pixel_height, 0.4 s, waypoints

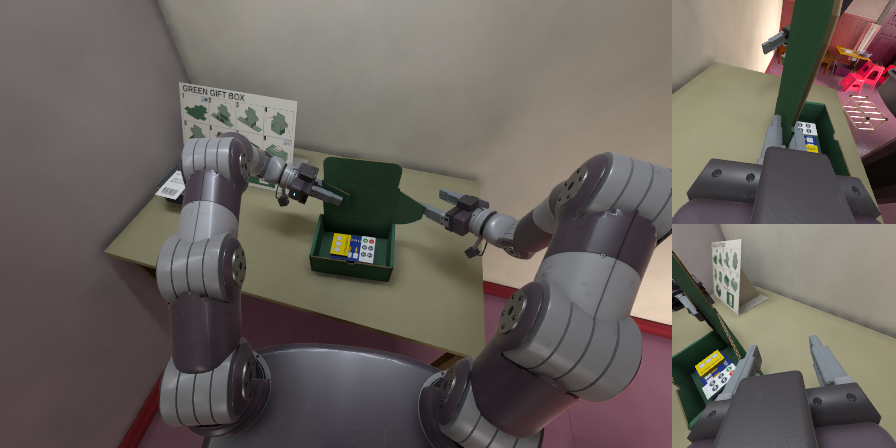R 256 546 487, -55 33 76, 81 0 59, 70. L 5 548 503, 92 34 -22, -23 -1 -97, 10. Base. Head 6 53. Camera 717, 0 80 60, 100 0 0

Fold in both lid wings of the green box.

R425208171500486500501 L338197169500500500490 B500500500
